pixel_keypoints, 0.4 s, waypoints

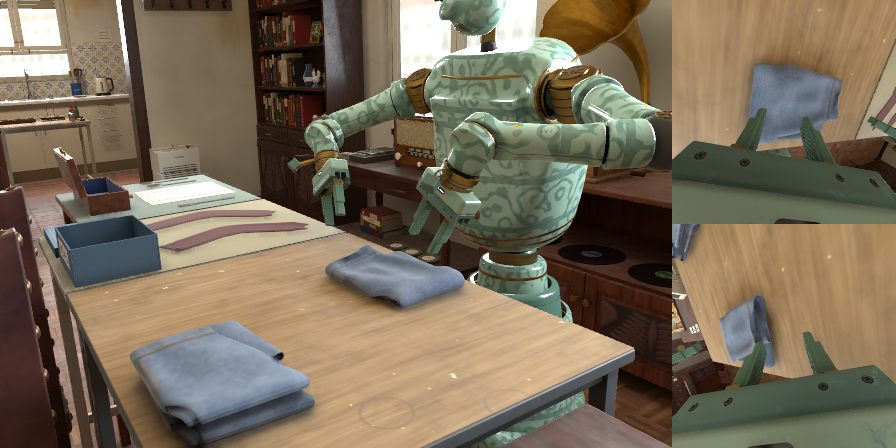R -3 -19 1371, 11 92 -37, -40 38 84, 52. L 164 26 1092, -35 79 50, -48 -61 63, 48. Base. Camera 443, -4 -96 -27

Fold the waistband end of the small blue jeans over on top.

R501436480515491470503514469 L659496448603531458623583467 B500500500
